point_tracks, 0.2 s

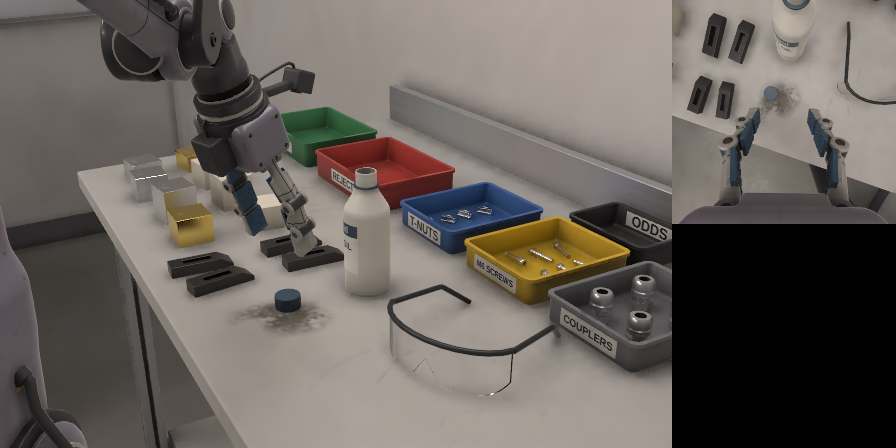R -61 5 824, 24 77 59, 72 27 -64, 64. Camera 443, -3 -92 -39
0: (240.6, 131.3, 0.753)
1: (250.3, 217.0, 0.851)
2: (304.5, 239.0, 0.797)

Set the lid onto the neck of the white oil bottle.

0: (238.8, 152.1, 0.766)
1: (242.3, 233.3, 0.865)
2: (303.6, 251.3, 0.820)
